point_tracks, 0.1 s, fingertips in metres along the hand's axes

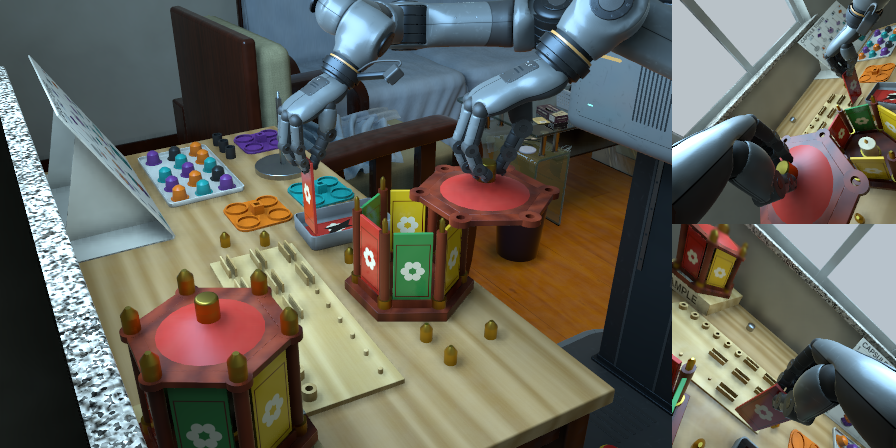R -45 -98 1111, -6 88 46, -87 18 -45, 0, tips 17 37 123, 24 54 125, 6 52 124, -13 49 121. L 185 -74 855, -4 88 46, 100 1 7, 13, tips 16 -32 123, 25 -61 124, 6 -62 124, -13 -56 121. Base. Camera 627, -3 -88 -48
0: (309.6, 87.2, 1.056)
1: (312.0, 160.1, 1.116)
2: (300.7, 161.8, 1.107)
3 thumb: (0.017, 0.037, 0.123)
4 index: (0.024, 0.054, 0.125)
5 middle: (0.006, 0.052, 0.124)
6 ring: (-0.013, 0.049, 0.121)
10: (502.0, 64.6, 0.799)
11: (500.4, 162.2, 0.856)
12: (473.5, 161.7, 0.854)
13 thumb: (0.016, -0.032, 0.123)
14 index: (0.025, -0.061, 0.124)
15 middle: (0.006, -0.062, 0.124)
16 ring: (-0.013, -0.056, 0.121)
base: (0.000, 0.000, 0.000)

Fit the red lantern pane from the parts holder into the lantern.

0: (345.4, 82.2, 1.068)
1: (345.5, 154.3, 1.129)
2: (334.8, 156.1, 1.119)
3 thumb: (0.021, 0.063, 0.111)
4 index: (0.023, 0.036, 0.117)
5 middle: (0.006, 0.046, 0.121)
6 ring: (-0.012, 0.044, 0.119)
10: (502.3, 64.4, 0.799)
11: (495.3, 162.0, 0.856)
12: (479.1, 161.7, 0.854)
13 thumb: (0.021, -0.064, 0.108)
14 index: (0.023, -0.040, 0.114)
15 middle: (0.006, -0.048, 0.118)
16 ring: (-0.013, -0.057, 0.121)
